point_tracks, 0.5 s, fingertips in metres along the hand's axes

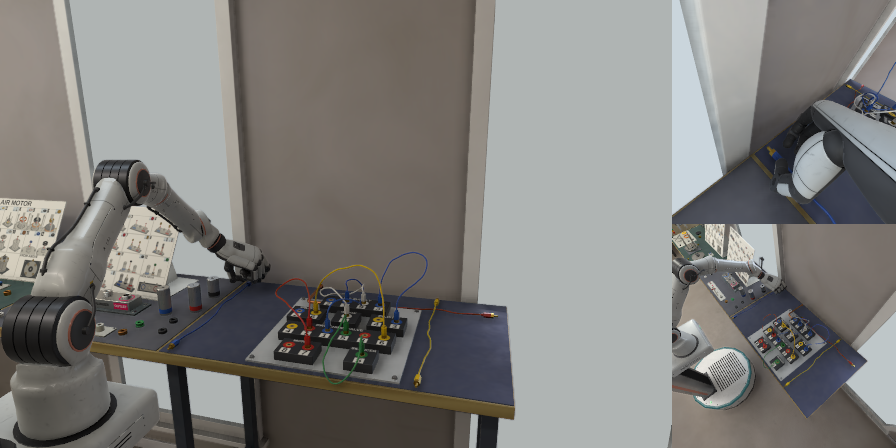R -294 196 1657, 2 83 56, 99 -10 11, 11, tips 24 44 155, 25 90 157, 9 61 105, -14 57 94, -31 56 85. Base. Camera 1477, -2 -97 -26
0: (244.3, 252.5, 1.589)
1: (244.1, 281.1, 1.655)
2: (253.2, 280.1, 1.658)
3 thumb: (0.024, 0.044, 0.155)
4 index: (0.025, 0.090, 0.157)
5 middle: (0.009, 0.061, 0.105)
6 ring: (-0.014, 0.057, 0.094)
7 little: (-0.031, 0.056, 0.085)
base: (0.000, 0.000, 0.000)

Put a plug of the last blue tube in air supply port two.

0: (244.8, 256.9, 1.602)
1: (244.6, 284.9, 1.668)
2: (253.6, 283.9, 1.672)
4 index: (0.024, 0.090, 0.157)
5 middle: (0.009, 0.062, 0.105)
6 ring: (-0.014, 0.057, 0.093)
7 little: (-0.030, 0.055, 0.084)
